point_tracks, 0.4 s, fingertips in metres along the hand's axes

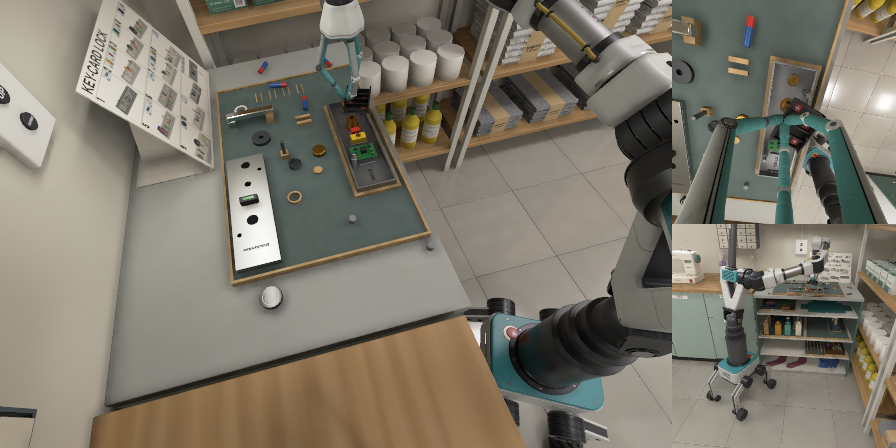R 25 -300 771, 9 54 84, 99 3 -13, 0, tips 0 -8 199, 4 3 199, -4 3 199. Base. Camera 1466, -7 -53 -84
0: (342.3, 42.5, 0.670)
1: (341.7, 93.9, 0.772)
2: (350.3, 93.8, 0.769)
3 thumb: (0.000, -0.008, 0.199)
4 index: (0.004, 0.003, 0.199)
5 middle: (-0.004, 0.003, 0.199)
base: (0.000, 0.000, 0.000)

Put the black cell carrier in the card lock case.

0: (355.4, 66.8, 0.629)
1: (353.4, 115.5, 0.735)
2: (362.9, 121.0, 0.722)
3 thumb: (0.000, 0.006, 0.194)
4 index: (-0.012, -0.007, 0.191)
5 middle: (0.010, -0.007, 0.191)
